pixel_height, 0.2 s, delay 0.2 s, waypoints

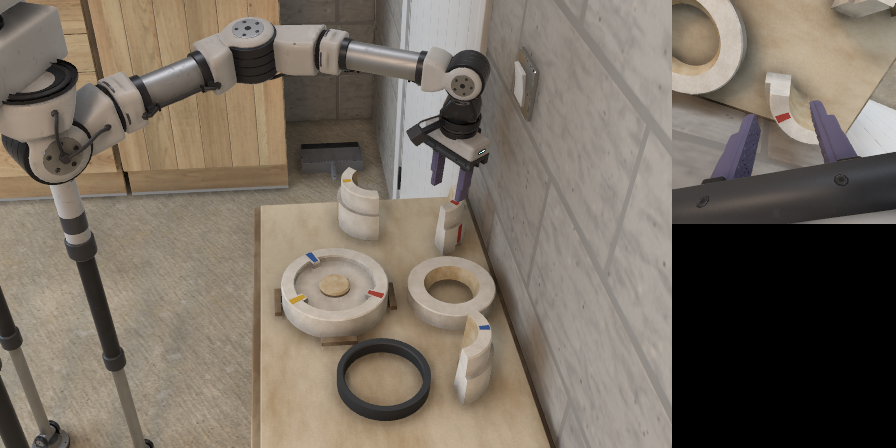R 198 811 1129, -4 100 4, -64 -6 77, 48. Base. Camera 971, 0 62 78, 100 0 0

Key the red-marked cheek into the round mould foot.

R454191145501495499500 B500500500
